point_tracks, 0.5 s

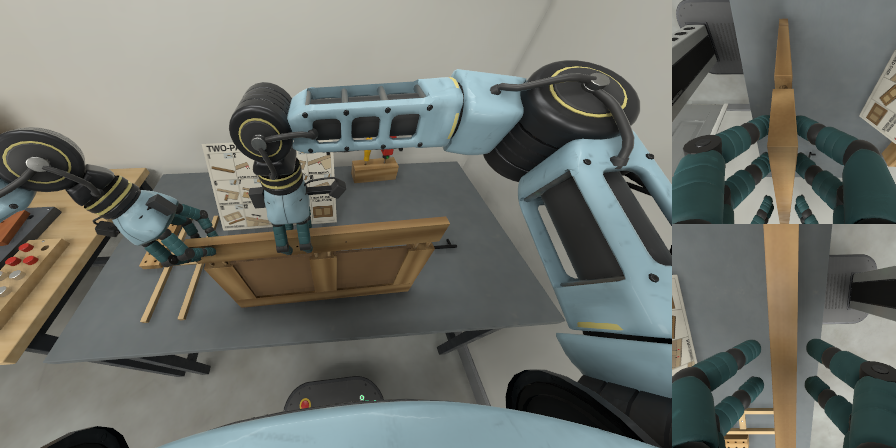R -72 24 428, 4 63 78, 10 77 -63, 36, tips 18 -26 131, 19 26 131, -19 26 131, -19 -26 131. L -250 43 423, 41 54 74, -9 -78 62, 12, tips 18 13 130, 19 -15 131, -19 -14 131, -19 14 130. Base. Camera 664, 0 -63 -78
0: (284.0, 188.2, 0.335)
1: (297.5, 223.9, 0.446)
2: (297.2, 247.7, 0.410)
3: (0.018, -0.026, 0.131)
4: (0.019, 0.026, 0.131)
5: (-0.019, 0.026, 0.131)
6: (-0.019, -0.026, 0.131)
10: (134.4, 208.4, 0.335)
11: (204.7, 238.7, 0.433)
12: (200.1, 252.9, 0.413)
13: (0.018, 0.013, 0.130)
14: (0.019, -0.015, 0.131)
15: (-0.019, -0.014, 0.131)
16: (-0.019, 0.014, 0.130)
base: (0.000, 0.000, 0.000)

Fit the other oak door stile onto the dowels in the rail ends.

0: (383.1, 177.7, 0.339)
1: (362.6, 215.9, 0.449)
2: (367.8, 238.8, 0.413)
3: (0.018, -0.027, 0.130)
5: (-0.019, 0.027, 0.130)
6: (-0.019, -0.027, 0.130)
10: (134.7, 208.7, 0.335)
11: (204.1, 241.3, 0.430)
12: (201.2, 250.3, 0.417)
13: (0.018, -0.012, 0.117)
14: (0.019, 0.025, 0.103)
15: (-0.019, 0.026, 0.102)
16: (-0.019, -0.024, 0.102)
